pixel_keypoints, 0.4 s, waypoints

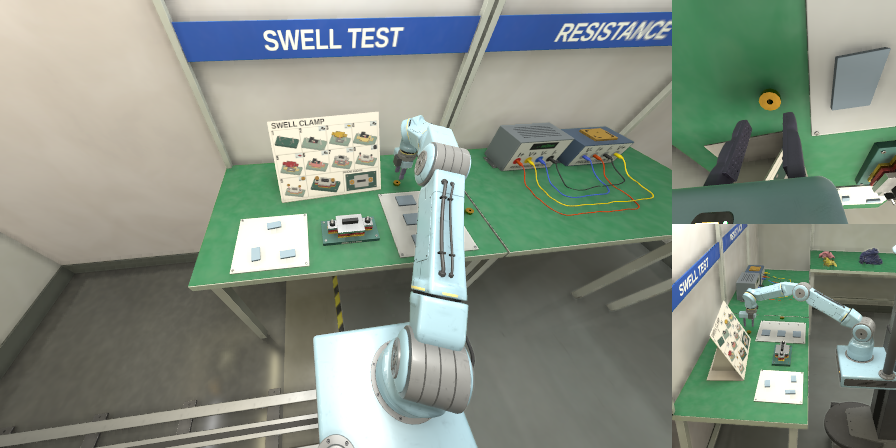R 268 -199 924, -1 65 76, 16 75 -64, 38. Base. Head -8 50. Camera 636, 0 -65 -76

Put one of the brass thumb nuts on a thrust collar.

R568403544559432539563445541 B500500500
